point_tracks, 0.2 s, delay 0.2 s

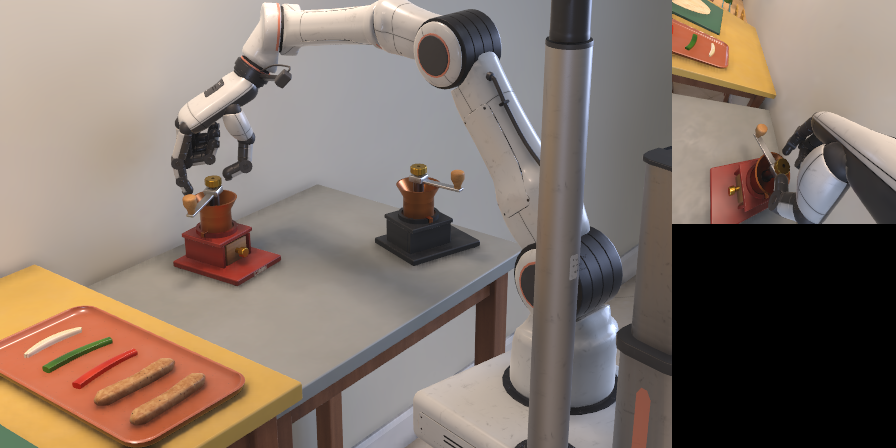R -214 -73 1965, 3 92 40, -98 11 -17, 26, tips 24 41 154, 22 114 178, 9 62 104, -14 57 92, -30 56 83. Camera 866, -3 -92 -40
0: (207.9, 116.0, 1.917)
1: (226.1, 179.9, 1.969)
2: (200.1, 182.6, 1.961)
3: (0.024, 0.041, 0.154)
4: (0.022, 0.114, 0.178)
5: (0.009, 0.062, 0.104)
6: (-0.014, 0.057, 0.092)
7: (-0.030, 0.056, 0.083)

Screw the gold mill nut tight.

0: (207.0, 121.2, 1.920)
1: (224.9, 184.9, 1.972)
2: (199.0, 187.5, 1.964)
3: (0.024, 0.034, 0.155)
4: (0.024, 0.098, 0.156)
5: (0.009, 0.062, 0.106)
6: (-0.014, 0.057, 0.094)
7: (-0.030, 0.056, 0.085)
